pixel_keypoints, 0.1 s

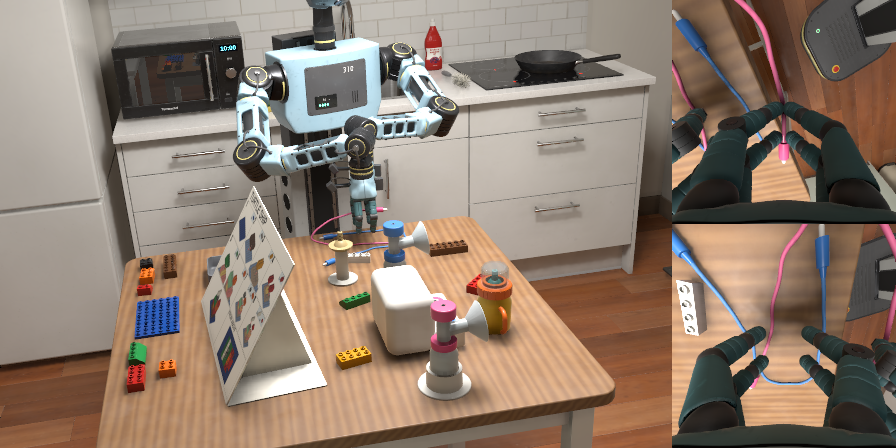R 73 0 2079, 6 91 41, -13 -40 91, 36, tips 19 -26 131, 19 26 131, -19 26 131, -19 -26 131. L 78 -45 2182, 6 91 40, 17 -40 90, 0, tips 19 7 132, 19 -8 132, -19 -9 131, -19 9 131. Base. Camera 880, -6 -92 -40

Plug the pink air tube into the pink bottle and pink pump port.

R540432491541505489541490493t500500500i500500500m500500500r500500500 L525412500528472500527476500t500491495i500515493m500512495r500488495 B500500500
